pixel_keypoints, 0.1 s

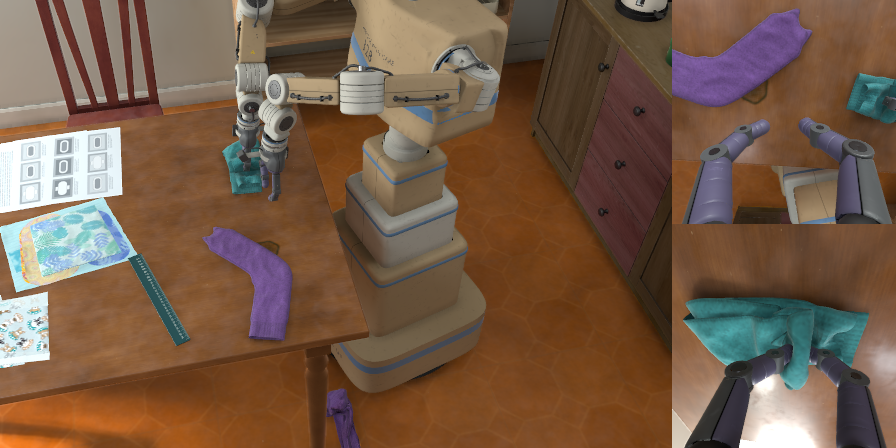R -251 -177 2191, -14 60 78, 13 80 -59, 2, tips 0 5 143, 0 23 144. L -167 -85 1952, -15 68 72, -37 -71 60, 30, tips 0 24 146, 0 -23 146. Base. Camera 2265, 1 -70 -72

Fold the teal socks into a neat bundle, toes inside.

R412361502410404501410410503t500523482i500460479 L437393500429439499434457501t500500500i500499500 B500500500
